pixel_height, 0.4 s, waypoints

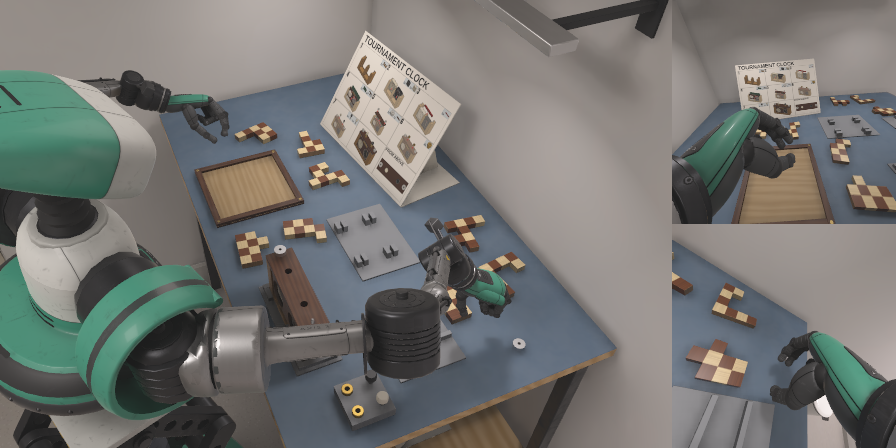R 284 1004 780, 0 100 0, 98 0 17, 40, tips 15 19 124, 23 74 125, 6 75 125, -10 40 66, -21 39 59. L -283 891 1215, 52 78 -35, -77 25 -59, 14, tips 15 -32 124, 24 -61 126, 7 -61 125, -10 -40 66, -22 -39 59. Base. Camera 1096, 0 70 71, 100 0 0

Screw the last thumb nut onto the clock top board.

R527327071501475499499t500500500i500500500m500501500r500500500l499500499 L217133206500500500501t500501500i500500500m500500500r500500499l500500500
